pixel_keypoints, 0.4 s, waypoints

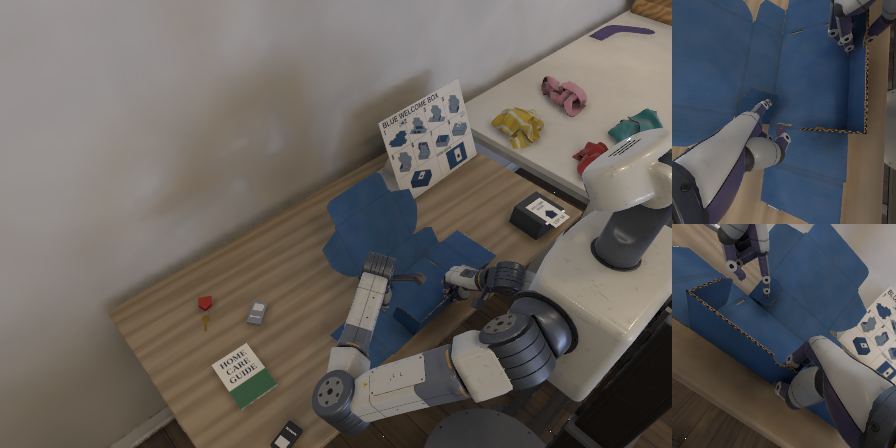R 323 207 1386, -9 64 76, -73 -57 39, 0, tips 16 36 123, 21 48 125, 4 48 122, -12 47 121, -27 48 109. L 116 241 1311, -5 91 41, -10 41 -91, 0, tips 32 -78 95, 29 -147 93, 5 -40 64, -10 -38 59, -22 -37 54. Base. Camera 1169, 1 -70 -72

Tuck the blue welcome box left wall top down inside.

R623575506615613505609607505t502527488i498485492m500496498r501497498l500500500 L536589439532648452532644446t500500500i497505507m500500500r500500501l500500500 B500500500
